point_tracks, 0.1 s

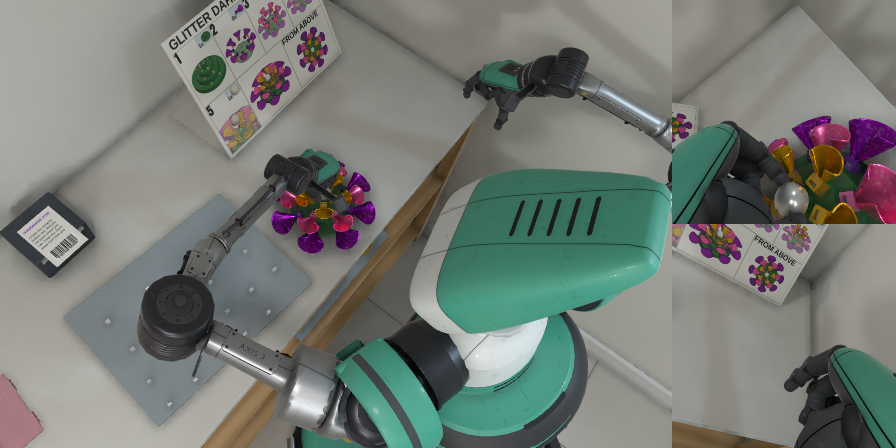R 291 -230 1150, -7 44 89, -59 -74 33, 52, tips 15 1 125, 15 92 126, 6 43 74, -10 40 66, -22 39 59. L -27 -69 1214, -7 44 90, -55 73 -40, 12, tips 15 -29 124, 15 -66 125, 6 -45 62, -10 -42 56, -22 -41 51. Camera 1938, 8 -44 -89
0: (501.3, 65.6, 1.043)
1: (494.1, 119.5, 1.139)
2: (469.9, 95.0, 1.162)
3: (0.015, 0.001, 0.125)
4: (0.015, 0.092, 0.126)
5: (0.006, 0.043, 0.074)
6: (-0.010, 0.040, 0.066)
7: (-0.022, 0.039, 0.059)
10: (324.9, 159.5, 1.106)
11: (317.6, 195.6, 1.207)
12: (326.1, 184.7, 1.220)
13: (0.015, -0.029, 0.124)
14: (0.015, -0.066, 0.125)
15: (0.006, -0.045, 0.062)
16: (-0.010, -0.042, 0.056)
17: (-0.022, -0.041, 0.051)

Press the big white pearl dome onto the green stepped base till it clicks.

0: (501.3, 65.6, 1.043)
1: (494.0, 119.5, 1.139)
2: (469.9, 95.1, 1.162)
3: (0.015, 0.001, 0.124)
5: (0.006, 0.043, 0.075)
7: (-0.021, 0.039, 0.060)
10: (324.6, 161.2, 1.110)
11: (318.9, 194.9, 1.214)
12: (324.2, 188.1, 1.222)
13: (0.017, -0.049, 0.117)
14: (0.018, -0.046, 0.118)
15: (0.006, -0.045, 0.063)
16: (-0.010, -0.042, 0.057)
17: (-0.021, -0.041, 0.051)
